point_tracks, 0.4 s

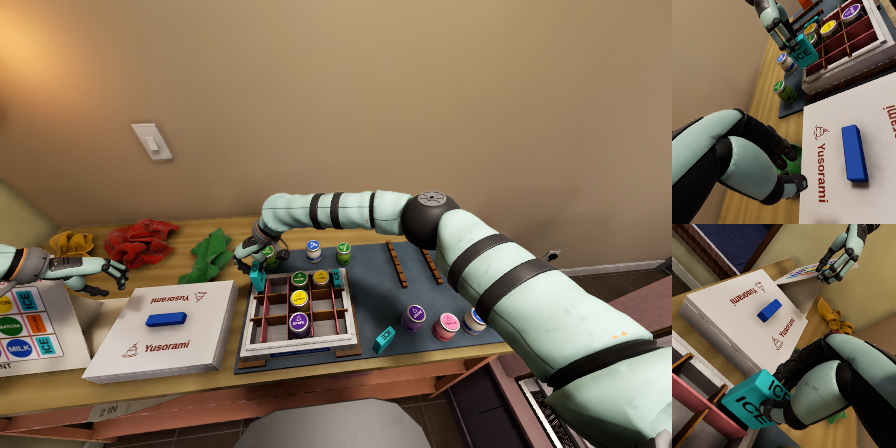R -210 116 574, -1 73 69, -100 6 -7, 15, tips 14 24 104, 19 51 106, 4 52 105. L -495 142 494, -1 73 69, -75 45 -49, 15, tips 13 -25 104, 18 -53 106, 3 -54 105. Base. Camera 649, 1 -73 -69
0: (240.0, 236.1, 0.492)
1: (260.3, 267.7, 0.576)
2: (246.2, 268.7, 0.573)
3: (0.014, 0.024, 0.104)
4: (0.019, 0.051, 0.106)
5: (0.004, 0.052, 0.105)
10: (66.2, 252.8, 0.411)
11: (100.5, 292.2, 0.485)
12: (120.4, 282.7, 0.502)
13: (0.013, -0.025, 0.104)
14: (0.018, -0.053, 0.106)
15: (0.003, -0.054, 0.105)
base: (0.000, 0.000, 0.000)

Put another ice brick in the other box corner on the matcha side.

0: (240.2, 238.4, 0.495)
1: (257.8, 269.3, 0.579)
2: (249.5, 270.0, 0.577)
3: (0.016, 0.041, 0.099)
4: (0.017, 0.039, 0.102)
5: (0.004, 0.046, 0.103)
10: (66.2, 252.8, 0.411)
11: (100.6, 292.2, 0.485)
12: (120.4, 282.8, 0.502)
14: (0.018, -0.054, 0.106)
15: (0.002, -0.054, 0.105)
